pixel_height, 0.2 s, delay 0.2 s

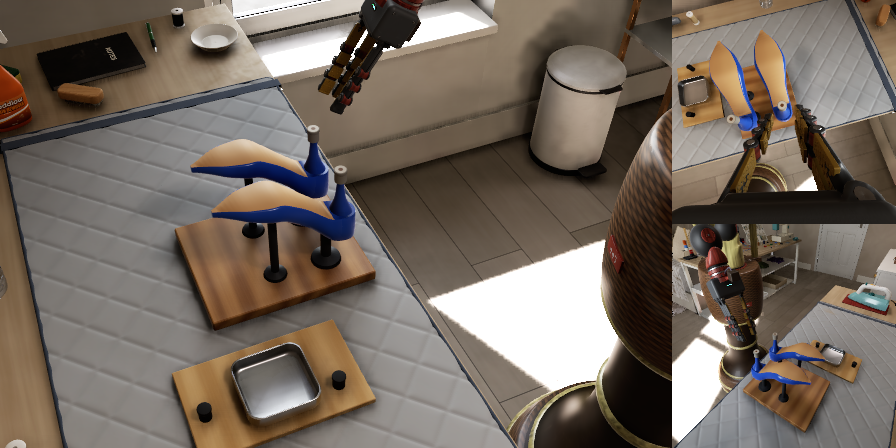R 8 720 1031, -49 87 -9, -18 0 98, 35. Camera 988, 0 70 72, 100 -1 0

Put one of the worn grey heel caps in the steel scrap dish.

R333096261500500500500
